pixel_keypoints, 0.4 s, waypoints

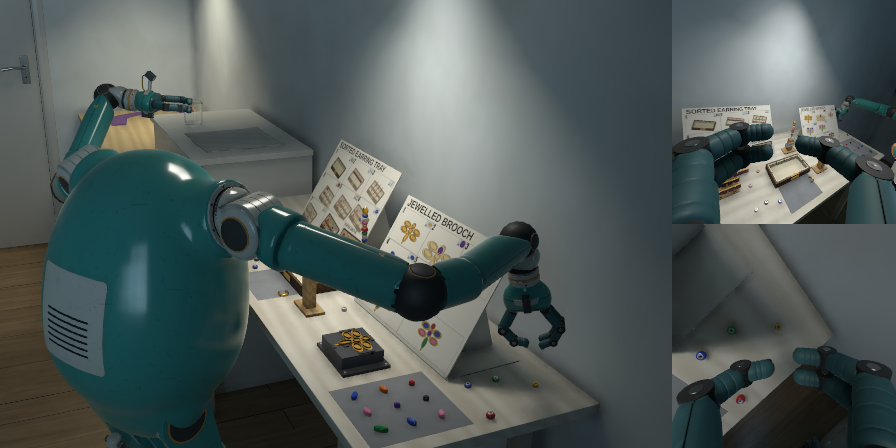R 396 243 1515, 22 91 36, 95 -12 -29, 17, tips 0 -18 130, 12 17 131, -12 17 131. L -394 -314 2049, 98 14 -11, -14 23 -96, 21, tips 0 20 129, 12 -18 130, -12 -18 130. Base. Camera 846, 2 -94 -34

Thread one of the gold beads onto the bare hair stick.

R705631532691708530708711532t500500500i500500500m500500500 L312317500351325502355324498t500500500i500500500m500500500 B500500500
